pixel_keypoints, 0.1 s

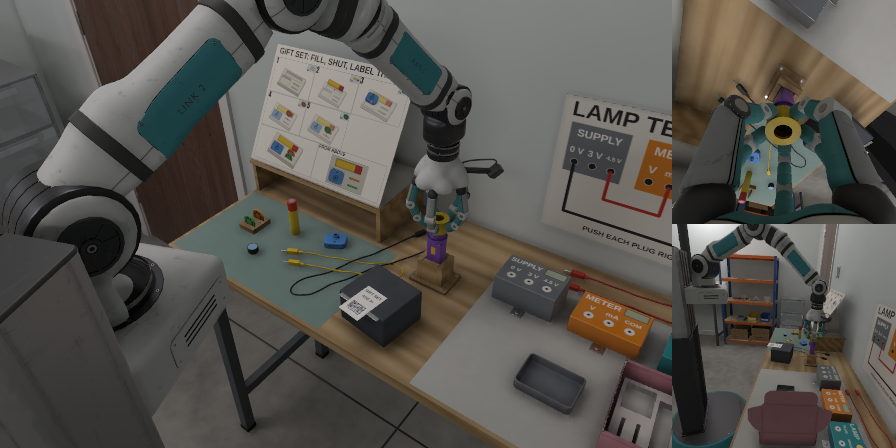R 205 -8 1075, 6 80 59, -89 31 -33, 36, tips 0 -27 146, 24 -9 146, 15 19 146, -14 21 146, -25 -8 146. Camera 1601, -6 -80 -59

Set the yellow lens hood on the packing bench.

R605400488610475486593484491t500512495i483505491m490486491r510486492l517504491
